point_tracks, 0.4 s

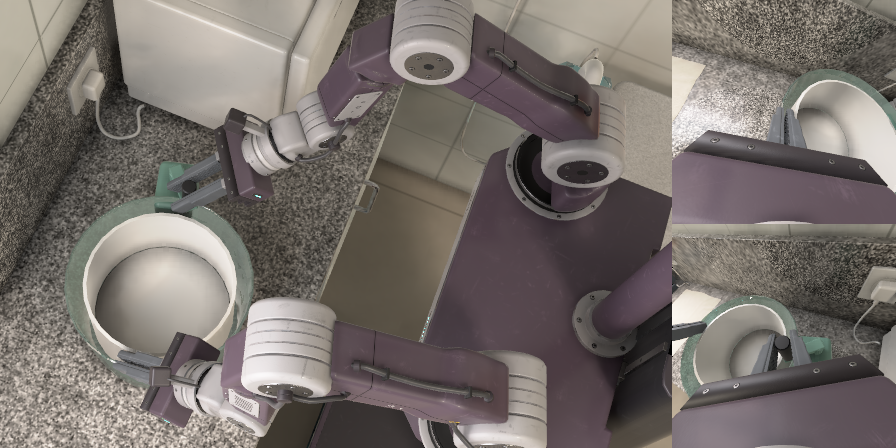R -225 -41 1472, -81 37 46, -23 -91 34, 22. L -292 194 1422, -73 -9 67, 39 -86 31, 4. Camera 1580, 12 -38 -92
0: (243.0, 161.0, 1.417)
1: (181.8, 207.5, 1.464)
2: (176.8, 181.4, 1.479)
10: (179.9, 378.5, 1.341)
11: (129.5, 354.2, 1.426)
12: (121.7, 369.6, 1.418)

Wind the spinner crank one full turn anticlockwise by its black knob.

0: (268.5, 144.5, 1.432)
1: (206.4, 187.4, 1.483)
2: (203.2, 162.3, 1.498)
10: (179.8, 379.1, 1.342)
11: (128.9, 355.7, 1.426)
12: (122.4, 368.7, 1.420)
